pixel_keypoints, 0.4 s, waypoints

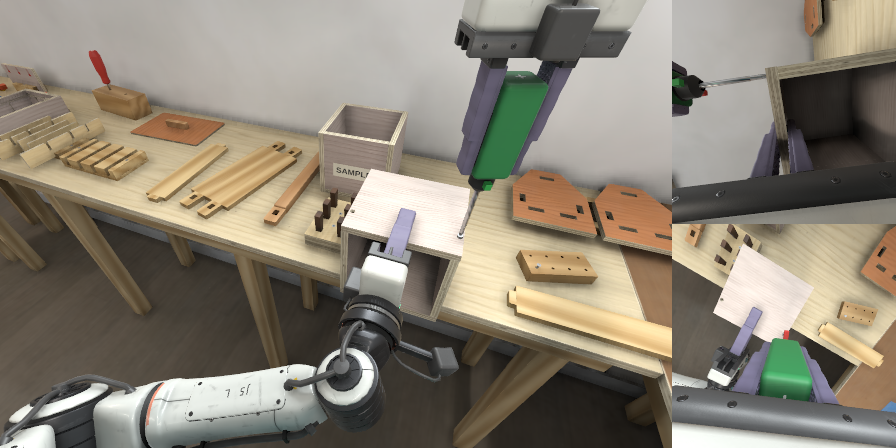R 178 -73 375, 0 72 69, 100 -1 1, 42. L 106 -3 494, 36 -64 68, 0 73 68, 12. Base. Head 0 43. Camera 497, 0 -73 -68

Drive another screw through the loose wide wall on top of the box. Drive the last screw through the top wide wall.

R686265550625422536667423535 L548585506566506500568492517 E501500
